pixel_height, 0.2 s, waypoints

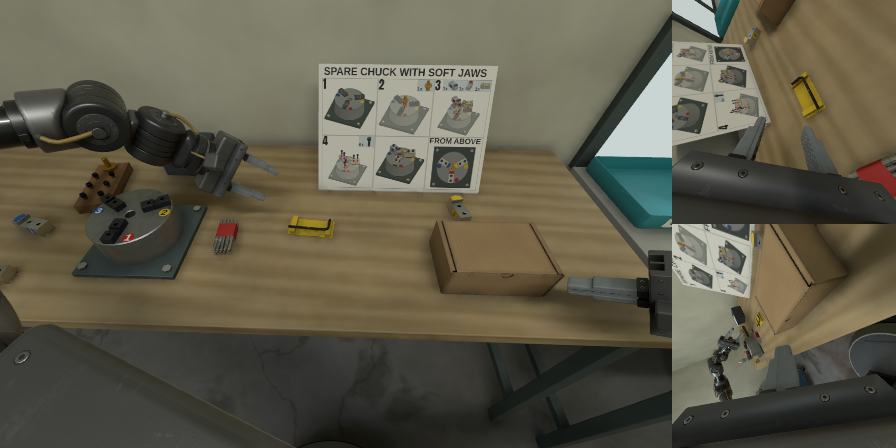R 359 389 238, -70 53 47, 44 85 -30, 0. L -148 401 492, 71 66 24, -51 72 -46, 50. Base. Head 22 47. Camera 527, 0 73 68, 100 0 0

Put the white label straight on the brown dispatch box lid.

R577285138500500500501 L239174129498491496503
